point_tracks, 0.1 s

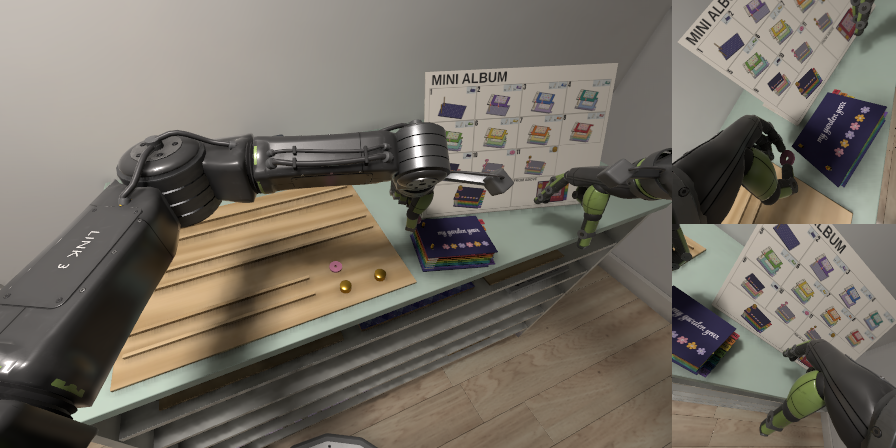R 412 -10 534, 1 69 72, -9 -72 69, 96, tips 15 -11 123, 24 104 125, 7 106 126, -10 40 66, -21 39 59. L 146 -11 561, -2 71 71, -33 67 -67, 10, tips 18 -27 107, 19 -60 109, 6 -44 67, -10 -41 60, -22 -40 55. Base. Head 6 46. Camera 1273, 0 -70 -72
0: (604.1, 161.8, 0.447)
1: (582.6, 241.7, 0.493)
2: (542.6, 196.7, 0.574)
3: (0.015, -0.011, 0.123)
4: (0.024, 0.104, 0.125)
5: (0.007, 0.106, 0.126)
6: (-0.010, 0.040, 0.066)
7: (-0.021, 0.039, 0.059)
10: (426.2, 164.4, 0.476)
11: (410.2, 222.7, 0.551)
12: (412.6, 212.4, 0.571)
13: (0.018, -0.027, 0.107)
14: (0.019, -0.060, 0.109)
15: (0.006, -0.044, 0.067)
16: (-0.010, -0.041, 0.060)
17: (-0.022, -0.040, 0.055)
base: (0.000, 0.000, 0.000)
head: (0.100, 0.798)

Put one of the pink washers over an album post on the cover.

0: (604.0, 161.7, 0.447)
1: (582.5, 241.6, 0.493)
2: (542.4, 196.6, 0.573)
4: (0.024, 0.105, 0.125)
5: (0.007, 0.105, 0.126)
7: (-0.022, 0.039, 0.060)
10: (430.5, 166.5, 0.484)
11: (414.5, 223.0, 0.561)
12: (416.5, 213.7, 0.579)
13: (0.018, -0.028, 0.106)
14: (0.019, -0.056, 0.107)
17: (-0.021, -0.040, 0.054)
